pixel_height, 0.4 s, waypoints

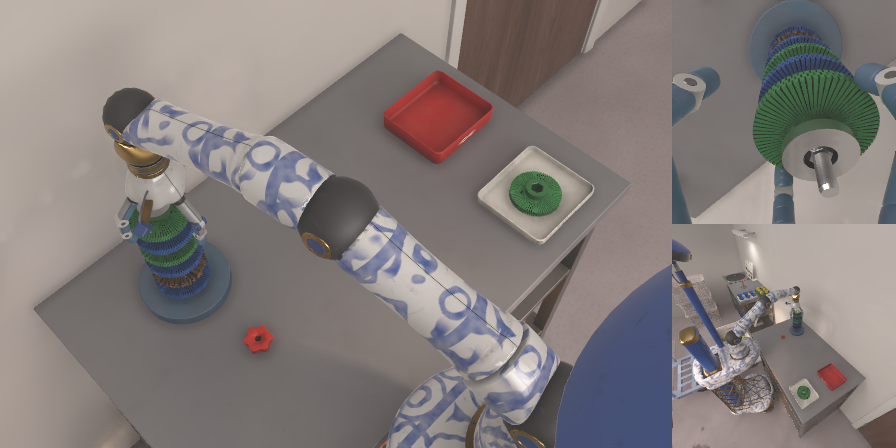R -296 991 657, -2 100 1, -83 -2 55, 109, tips 0 -59 147, 55 32 147, -57 32 147. Base. Camera 1232, -3 84 54, 100 3 0

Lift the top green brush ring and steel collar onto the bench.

R170218241500500500478t500507500i487492501m513493501 B500500500
